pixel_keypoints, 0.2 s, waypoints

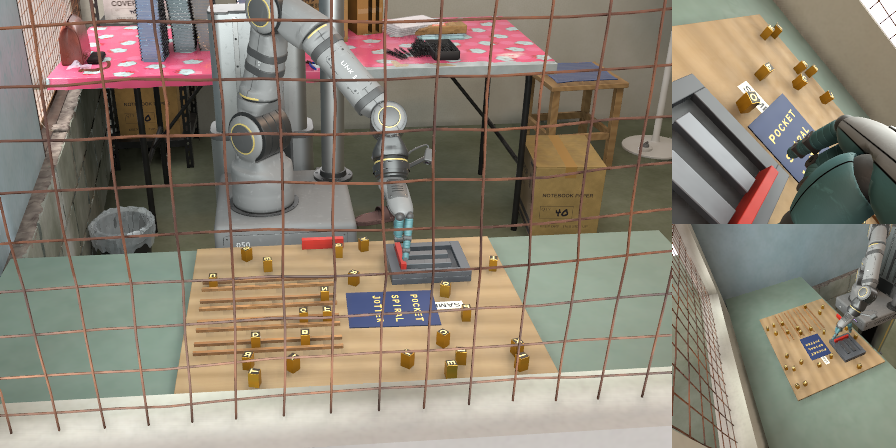R 115 33 1428, 0 89 45, 8 45 -89, 60, tips 13 -10 103, 13 89 104, 5 37 62. Base. Camera 743, -1 -89 -45

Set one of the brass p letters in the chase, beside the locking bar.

R571429481563513476574538482t500511501i500494501m500500499 B500500500
